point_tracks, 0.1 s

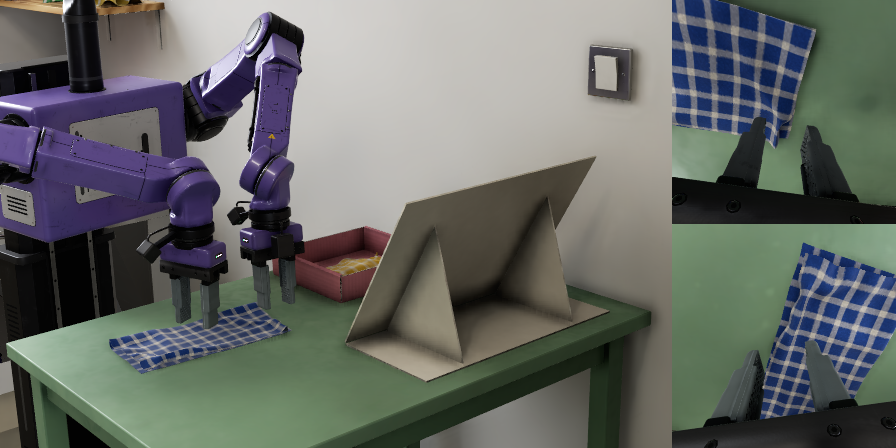R -217 144 1712, 2 95 31, -87 -14 47, 41. L -100 123 1826, 6 98 21, 84 -16 52, 36. Base. Camera 685, -3 -96 -28
0: (191.4, 242.4, 1.675)
1: (211.9, 318.7, 1.697)
2: (179.9, 311.8, 1.726)
10: (269.9, 226.8, 1.801)
11: (289.5, 293.9, 1.841)
12: (260.5, 300.6, 1.811)
base: (0.000, 0.000, 0.000)

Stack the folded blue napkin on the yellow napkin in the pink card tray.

0: (201.5, 239.6, 1.681)
1: (222.7, 314.4, 1.710)
2: (187.1, 309.7, 1.728)
10: (266.4, 224.4, 1.810)
11: (286.5, 291.4, 1.848)
12: (257.5, 298.0, 1.819)
base: (0.000, 0.000, -0.001)
